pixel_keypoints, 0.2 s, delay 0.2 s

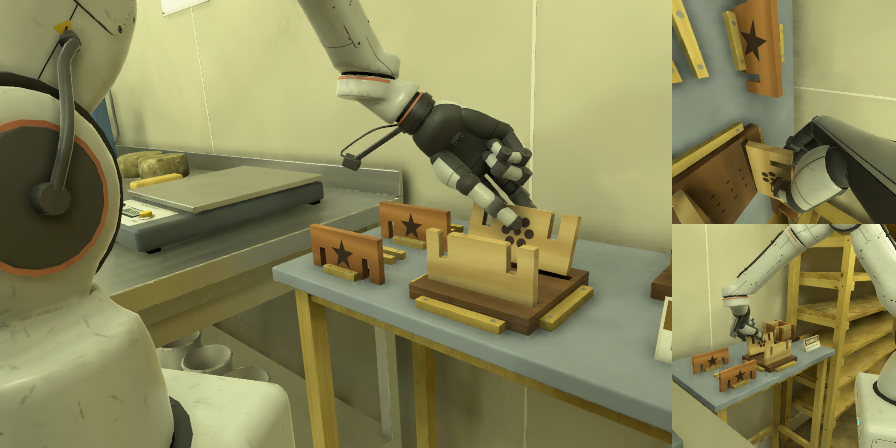R 252 -8 695, 49 72 -49, 69 2 72, 8, tips 21 49 176, 34 79 178, 9 78 177, -14 61 80, -31 59 72. Base. Camera 294, -9 -96 -28

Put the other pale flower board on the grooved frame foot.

R625415504675497507682498498t500506498i499497499m500497498r499500500l501500500 B500500500
